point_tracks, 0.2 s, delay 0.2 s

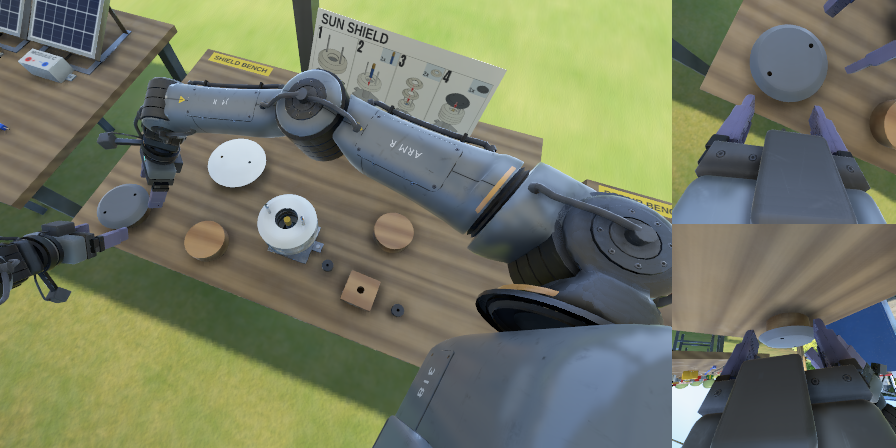R -446 -87 690, -56 52 65, 41 85 -32, 80. L -529 20 645, 3 -24 97, 100 9 -1, 80. Camera 660, 0 -39 -92
0: (158.3, 153.6, 0.612)
1: (146.6, 170.8, 0.706)
2: (155.0, 204.2, 0.673)
10: (48.1, 249.2, 0.528)
11: (123.3, 233.7, 0.644)
12: (79.9, 229.6, 0.645)

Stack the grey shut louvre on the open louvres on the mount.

0: (161.5, 156.7, 0.623)
1: (149.6, 173.2, 0.717)
2: (157.9, 206.2, 0.684)
10: (54.1, 251.2, 0.539)
11: (127.0, 235.6, 0.655)
12: (84.2, 231.6, 0.656)
